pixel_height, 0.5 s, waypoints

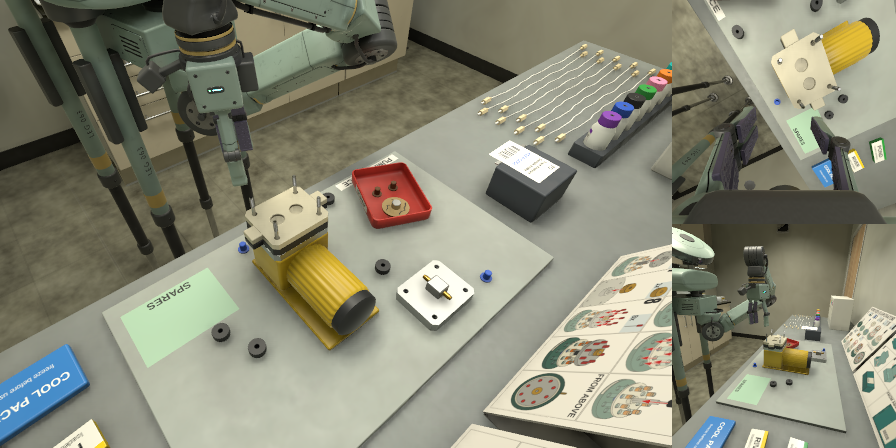R -131 353 446, 5 100 -4, 21 -5 -98, 69. Base. Camera 574, 1 74 67, 100 -2 0

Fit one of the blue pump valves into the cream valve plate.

R225206107502587486459 B500500500
